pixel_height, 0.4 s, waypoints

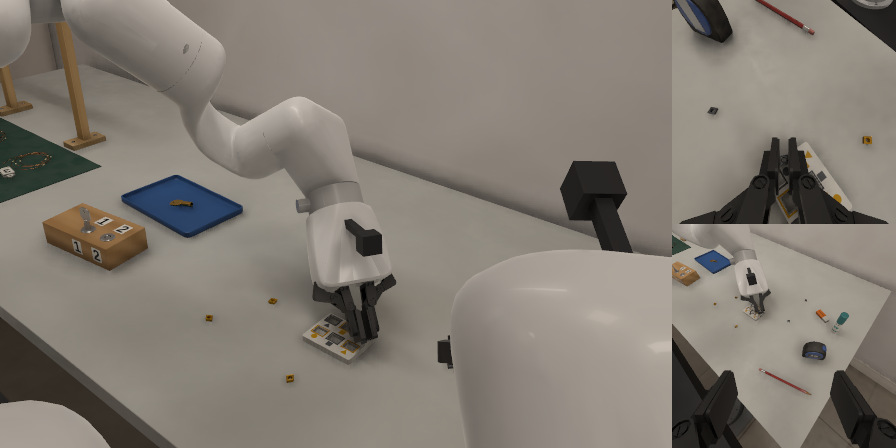R 148 282 332, -2 59 81, 100 1 2, 89. L 44 512 639, 23 71 -67, -94 0 -33, 8. Camera 556, 1 50 87, 100 -2 0

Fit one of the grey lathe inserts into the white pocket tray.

R543342274 L361312051501467500498
